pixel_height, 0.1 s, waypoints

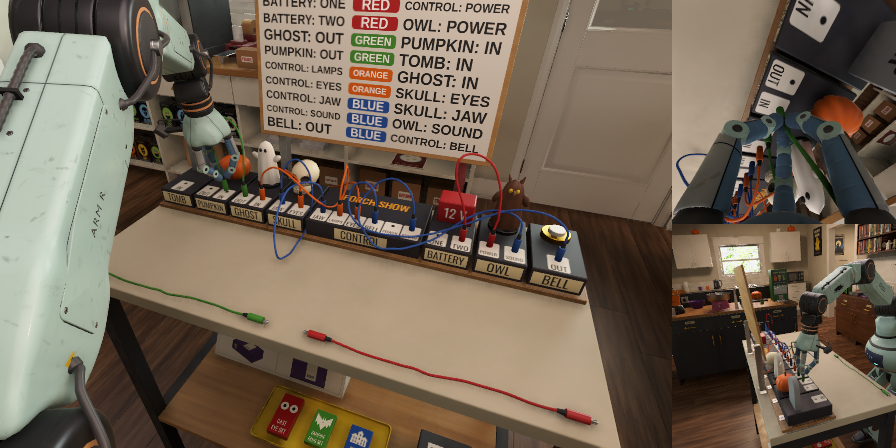R -258 390 776, 8 98 16, 43 -18 88, 5, tips 0 -10 147, 9 5 147, -10 6 147. Base. Camera 491, 0 56 83, 100 0 0

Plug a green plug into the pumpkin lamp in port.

R221173097501501500495t500502500i495497500m502498500 B500500500
